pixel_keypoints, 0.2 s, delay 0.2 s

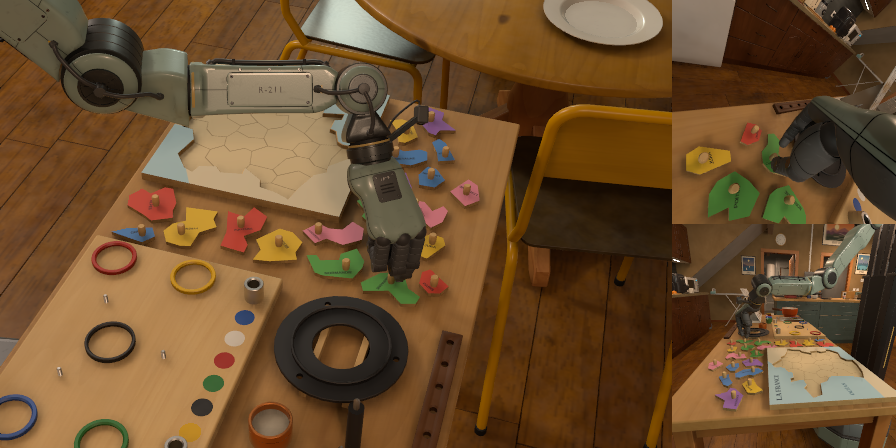R 85 57 1361, -4 73 68, 36 65 -67, 9, tips 20 36 149, 21 76 150, 8 53 90, -13 49 80. Base. Camera 1019, 4 -73 -68

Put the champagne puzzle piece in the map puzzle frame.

R562472505551554504558571506t500500500i500500500m500500499r500500500
